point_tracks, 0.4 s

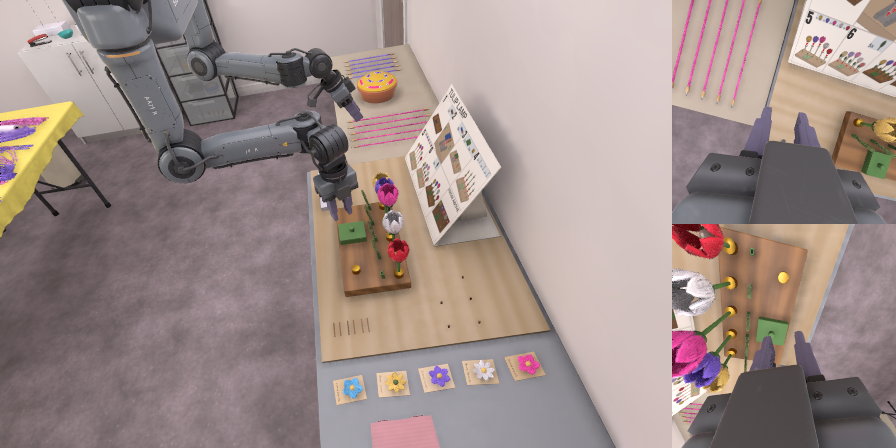R 13 -33 1024, 14 68 72, -88 41 -22, 29. L 66 -357 1286, 56 51 65, 19 69 -70, 34. Base. Camera 928, -13 -68 -72
0: (333.4, 174.0, 0.938)
1: (348.4, 206.2, 1.029)
2: (331.4, 214.0, 1.018)
10: (334.4, 84.8, 1.208)
11: (357.2, 116.4, 1.267)
12: (353.5, 108.2, 1.304)
base: (0.000, 0.000, 0.000)

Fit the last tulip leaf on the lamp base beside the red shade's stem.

0: (333.4, 174.2, 0.937)
1: (348.5, 206.4, 1.028)
2: (331.5, 214.2, 1.018)
10: (334.5, 84.9, 1.207)
11: (357.4, 116.6, 1.266)
12: (353.7, 108.4, 1.304)
base: (0.007, 0.082, 0.000)
